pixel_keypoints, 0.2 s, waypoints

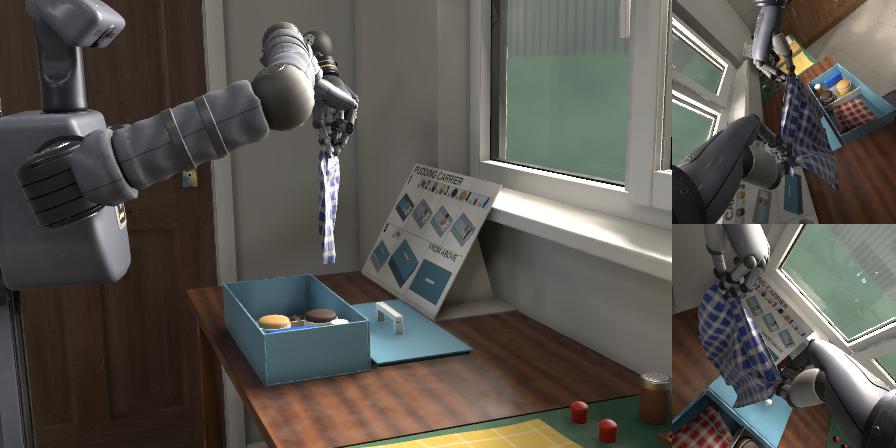R -5 -145 1564, 3 98 19, 86 -12 49, 0, tips 14 37 125, 23 49 125, 7 48 126, -10 43 56, -22 42 51. L -9 -181 1755, 3 98 19, -42 -16 89, 0, tips 10 -38 122, 23 -44 123, 8 -52 128, -10 -43 56, -22 -42 51. Base. Camera 508, -3 -98 -19

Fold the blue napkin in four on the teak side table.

R494290498491386497502385499t504531486i496485493m497485491r500500500l500500500 L494288502493372501498373501t508483492i495510495m496519489r499501499l500500500 B500500615
